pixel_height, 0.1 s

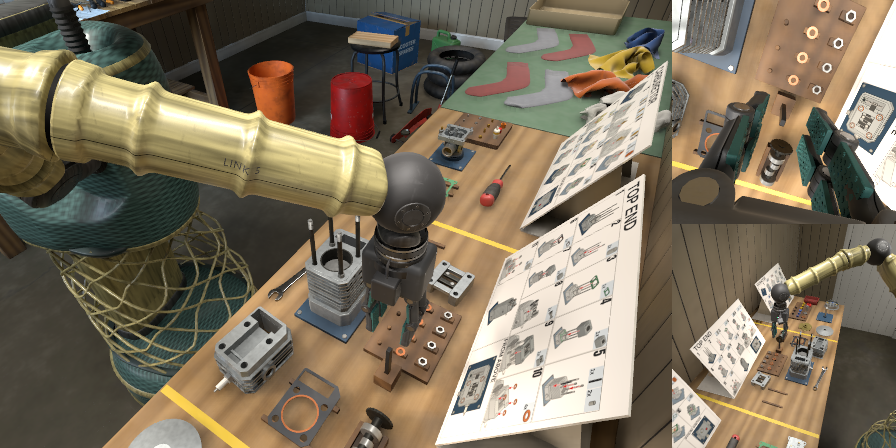R 62 510 365, 0 100 1, 87 1 -49, 40. Base. Camera 655, -3 66 75, 100 4 0

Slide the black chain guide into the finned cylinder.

R394322139498505500500
